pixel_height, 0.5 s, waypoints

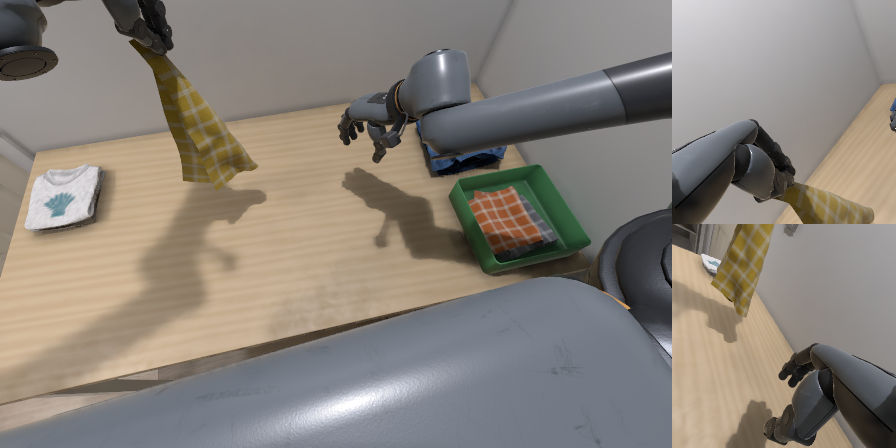R 54 473 418, 0 100 1, -71 -1 71, 55, tips 17 11 123, 27 82 125, 6 82 125, -16 83 121. L -231 246 398, 3 98 20, -10 20 -97, 0, tips 16 -39 123, 23 -47 124, 6 -52 125, -13 -48 121. Base. Camera 667, 0 89 46, 100 0 0

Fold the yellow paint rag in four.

R362145194500500500501t500500500i500500500m500500500r500500500 L158038421500500500500t504475489i499514493m500510495r500499500 B500500500
